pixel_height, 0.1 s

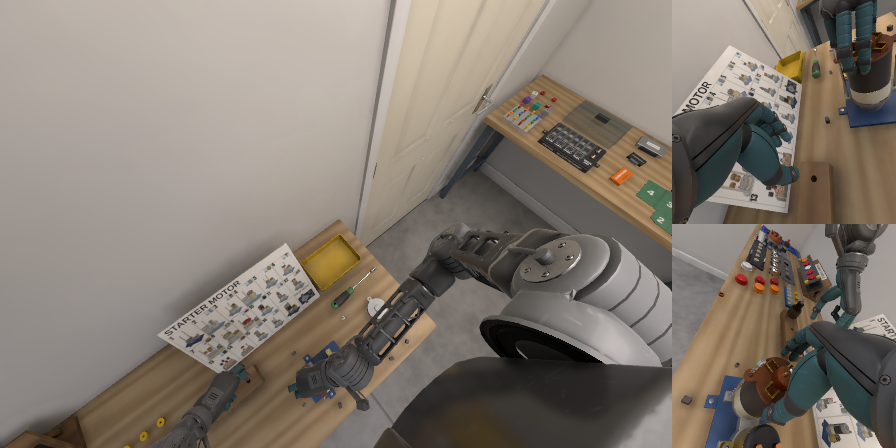R -60 851 -87, -2 100 -1, -95 -2 -32, 79, tips 15 0 124, 24 94 125, 7 93 125, -10 41 66. L -275 853 -99, 0 100 0, -37 0 -93, 38, tips 15 -20 124, 23 -73 125, 6 -73 125, -10 -40 66. Base. Camera 1026, 0 90 43, 100 0 0

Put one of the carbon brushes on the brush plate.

R313381188500500500501t500500500i500500500m500500500r500500499 L237386173500500500499t500500500i500499500m500500500r500500500 B500500500
